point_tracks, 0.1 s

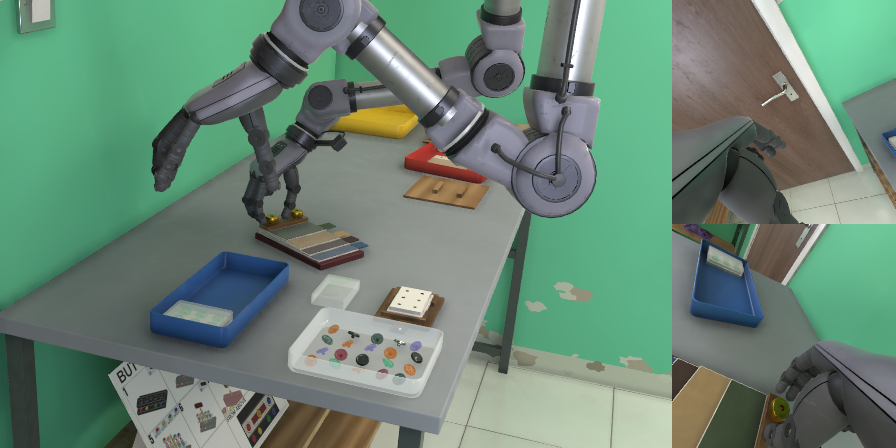R -117 -18 1663, -6 93 37, -86 14 -49, 35, tips 15 22 125, 23 72 126, 5 72 125, -11 40 66, -27 38 59. L -129 -51 990, -6 93 35, 100 6 3, 96, tips 15 12 123, 26 -105 124, 5 -106 125, -16 -106 122, -40 -102 103. Base. Camera 626, 6 -93 -35
0: (274.5, 151.8, 1.619)
1: (285.5, 211.3, 1.677)
2: (259.1, 215.4, 1.650)
3: (0.015, 0.022, 0.125)
4: (0.023, 0.072, 0.126)
5: (0.005, 0.072, 0.125)
6: (-0.011, 0.040, 0.066)
7: (-0.027, 0.038, 0.059)
10: (220.7, 69.3, 0.948)
11: (270.8, 179.9, 0.992)
12: (166.3, 173.5, 0.989)
13: (0.015, 0.012, 0.123)
14: (0.026, -0.105, 0.124)
15: (0.005, -0.106, 0.125)
16: (-0.016, -0.106, 0.122)
17: (-0.040, -0.102, 0.103)
base: (0.000, 0.000, 0.000)

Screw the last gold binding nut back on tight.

0: (273.9, 150.9, 1.619)
1: (280.2, 208.8, 1.684)
2: (263.0, 216.7, 1.640)
10: (220.6, 69.2, 0.948)
11: (270.7, 179.8, 0.992)
12: (166.1, 173.5, 0.989)
